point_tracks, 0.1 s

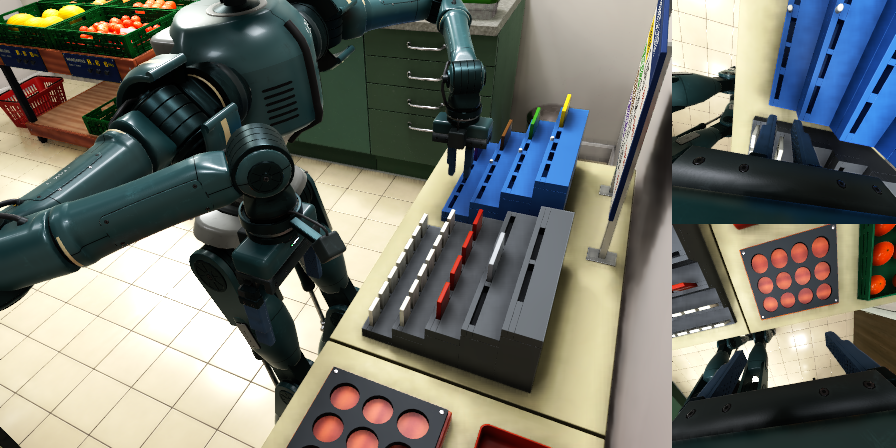R -57 97 642, 10 77 63, -45 60 -66, 110. L 266 -116 1085, 10 78 62, 89 22 -41, 22. Base. Camera 756, -10 -77 -63
0: (273.6, 226.6, 0.567)
1: (314.3, 265.6, 0.685)
2: (262.1, 337.0, 0.599)
10: (461.9, 118.5, 1.010)
11: (468.2, 170.7, 1.076)
12: (449.0, 167.4, 1.093)
base: (0.000, 0.000, 0.000)

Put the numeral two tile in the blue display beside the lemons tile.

0: (273.5, 226.9, 0.566)
1: (314.2, 265.7, 0.685)
2: (262.0, 337.3, 0.598)
10: (455.7, 129.8, 0.972)
11: (462.5, 183.4, 1.038)
12: (442.8, 179.7, 1.055)
